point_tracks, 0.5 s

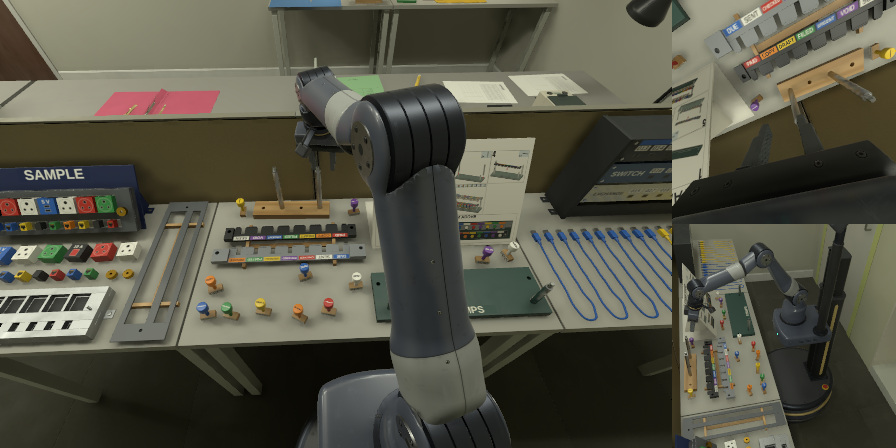R -33 -154 774, 2 48 88, -99 -8 6, 38. Head -3 50. Camera 717, 0 -64 -77
0: (319.1, 128.3, 0.669)
1: (333.3, 164.2, 0.773)
2: (311.1, 162.7, 0.776)
head: (-0.051, 0.871)

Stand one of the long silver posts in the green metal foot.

0: (313.5, 122.8, 0.708)
1: (326.8, 158.0, 0.811)
2: (305.4, 157.9, 0.811)
head: (-0.054, 0.872)
